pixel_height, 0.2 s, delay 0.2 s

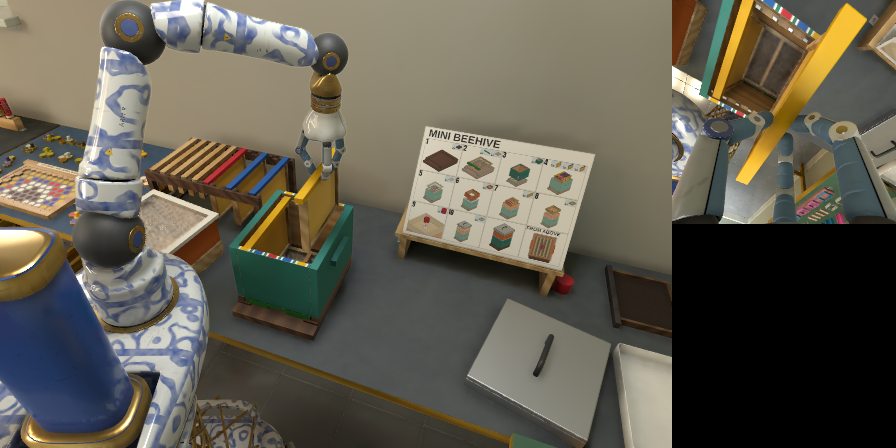R -28 497 816, -6 100 2, 94 6 -34, 19, tips 0 -22 146, 12 10 144, -12 9 144. Base. Camera 884, 0 62 78, 100 0 0

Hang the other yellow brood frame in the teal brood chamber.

R323173384500500499485t500508497i495495497m504494497 B500500500
